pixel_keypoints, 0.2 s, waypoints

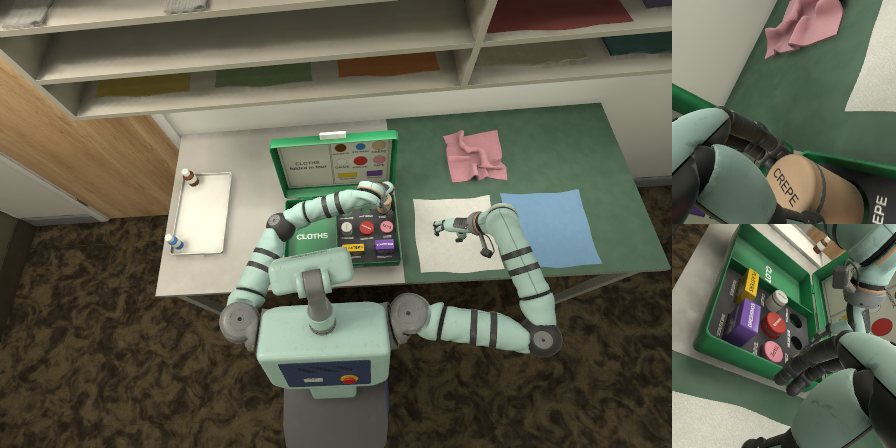R 339 37 1078, 7 39 92, -91 -36 22, 48, tips 13 9 104, 18 69 106, 3 70 105. L 171 -85 1231, 7 39 92, -54 79 -30, 42, tips 13 -11 104, 17 -65 105, 4 -65 105. Base. Camera 1209, -7 -39 -92

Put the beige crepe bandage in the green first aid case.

R620493500622524499598510501t500500500i500500500m500500500 L550437504544470505551455502t501485498i499510498m500505499
